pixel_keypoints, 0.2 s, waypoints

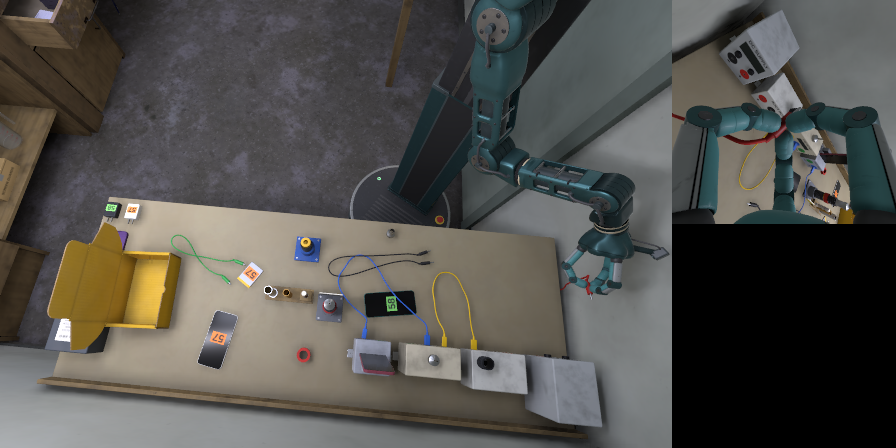R 591 154 777, -11 95 29, -88 4 -48, 9, tips 0 -13 136, 10 6 136, -12 7 136. Base. Camera 1072, 1 -30 -95

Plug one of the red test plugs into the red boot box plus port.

R773527485755600478751601483t500505496i499499499m507493493 B500500500
